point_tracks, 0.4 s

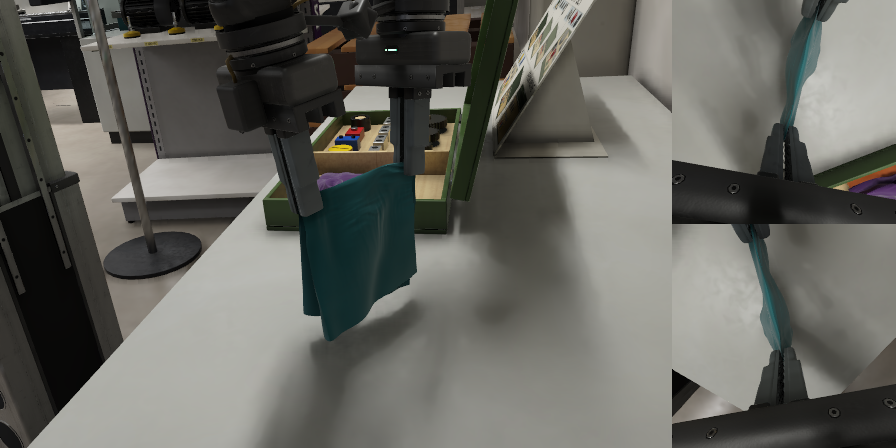R -28 -22 516, 21 89 41, 61 21 -77, 3. L 72 -62 583, 2 96 28, -61 -21 77, 4. Base. Camera 356, -9 -91 -41
0: (268.5, 60.7, 0.467)
1: (296.1, 195.2, 0.525)
2: (311.2, 199.9, 0.507)
10: (409.5, 33.4, 0.549)
11: (399.6, 159.0, 0.592)
12: (416.7, 162.1, 0.573)
base: (0.000, 0.000, 0.000)

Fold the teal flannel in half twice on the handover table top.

0: (295.7, 61.0, 0.447)
1: (322.0, 201.2, 0.504)
2: (341.3, 203.7, 0.490)
10: (411.2, 31.2, 0.550)
11: (407.7, 158.2, 0.587)
12: (424.7, 159.0, 0.573)
